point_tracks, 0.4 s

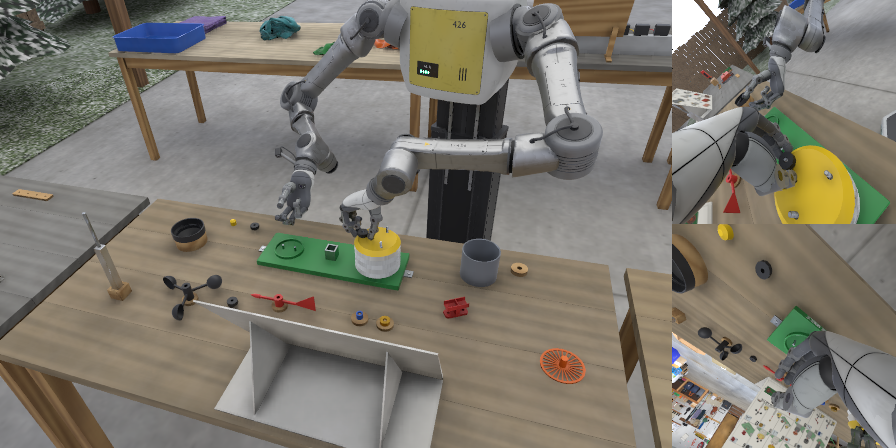R -145 -35 1279, -31 45 -84, 4 89 46, 19, tips 16 33 134, 26 68 136, 6 69 135, -11 43 71. L 68 20 1198, 9 80 59, 82 27 -50, 25, tips 15 -29 134, 26 -71 136, 7 -71 135, -11 -44 69. Base. Camera 847, -7 -80 -59
0: (297.2, 192.1, 1.380)
1: (279.7, 203.1, 1.270)
2: (281.0, 216.5, 1.288)
3: (0.016, 0.033, 0.134)
4: (0.026, 0.068, 0.136)
5: (0.006, 0.069, 0.135)
6: (-0.011, 0.043, 0.071)
10: (359.2, 190.1, 1.128)
11: (370.2, 233.4, 1.187)
12: (354.6, 228.4, 1.210)
13: (0.015, -0.029, 0.134)
14: (0.026, -0.071, 0.136)
15: (0.007, -0.071, 0.135)
16: (-0.011, -0.044, 0.069)
base: (0.000, 0.000, 0.000)

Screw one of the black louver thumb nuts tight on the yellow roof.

0: (297.3, 192.1, 1.380)
1: (279.8, 203.2, 1.270)
2: (281.1, 216.5, 1.288)
3: (0.015, 0.033, 0.134)
4: (0.026, 0.069, 0.135)
5: (0.006, 0.068, 0.135)
6: (-0.011, 0.044, 0.070)
10: (360.5, 189.2, 1.128)
11: (367.2, 230.4, 1.196)
12: (357.3, 229.4, 1.202)
13: (0.016, -0.033, 0.134)
14: (0.025, -0.066, 0.136)
15: (0.007, -0.067, 0.135)
16: (-0.011, -0.044, 0.071)
